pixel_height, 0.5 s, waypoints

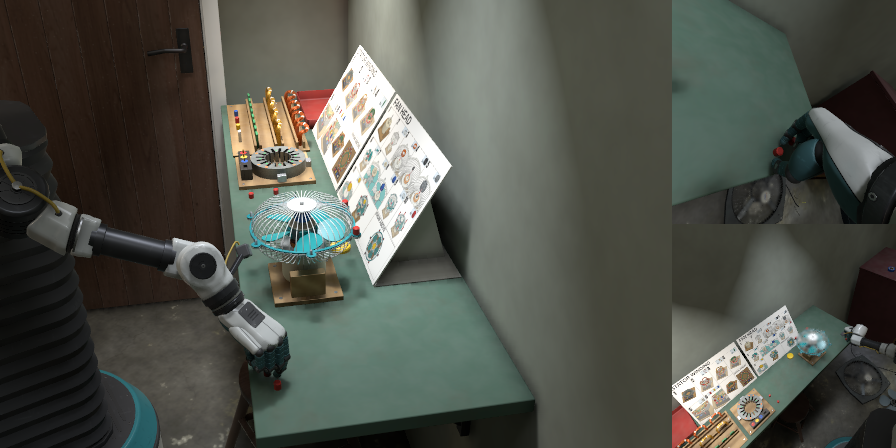R -127 830 942, 0 100 0, 90 0 -43, 13, tips 15 27 124, 15 67 125, 6 43 74, -10 41 66, -22 39 60. Base. Camera 848, 0 50 87, 100 1 0

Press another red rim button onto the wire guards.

R266367016500500500489t500508500i501492500m500500500l500500500 B500500500
